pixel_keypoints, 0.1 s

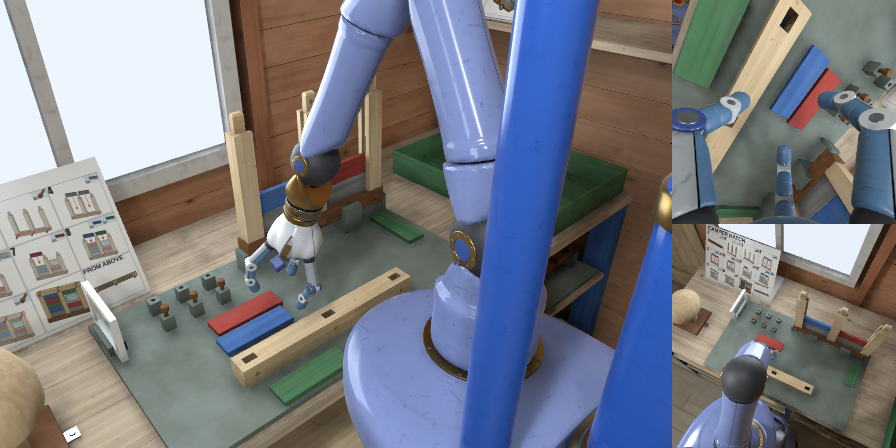R -92 105 976, -25 79 56, -68 -55 48, 78, tips 0 -47 147, 41 23 147, -41 23 147. Base. Camera 1519, -3 -85 -53

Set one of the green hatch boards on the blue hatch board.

R460546478473655472438610481t500499500i500500500m500500500
